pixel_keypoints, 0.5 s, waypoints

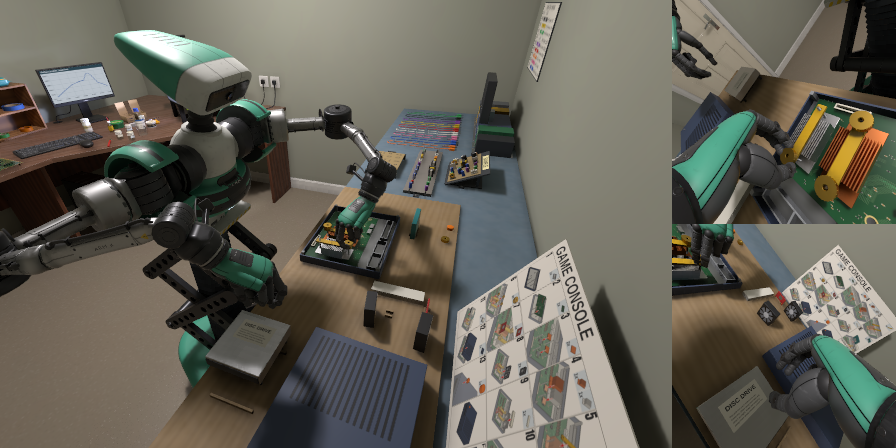R -148 149 648, 1 83 55, 100 -6 6, 32, tips 15 23 125, 23 71 126, 6 70 126, -10 40 66, -22 39 60. L 38 50 947, 2 83 55, 76 -37 53, 16, tips 14 -32 124, 24 -63 126, 7 -62 126, -10 -43 56, -22 -42 51. Base. Camera 644, -1 -83 -55

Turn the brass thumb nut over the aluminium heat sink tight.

R414539500412612501435610500t500500500i500500500m500500500r500500500l500500500 L512472501516526489509523515t501493498i499505498m499504498r501501501l501500500 B500500500
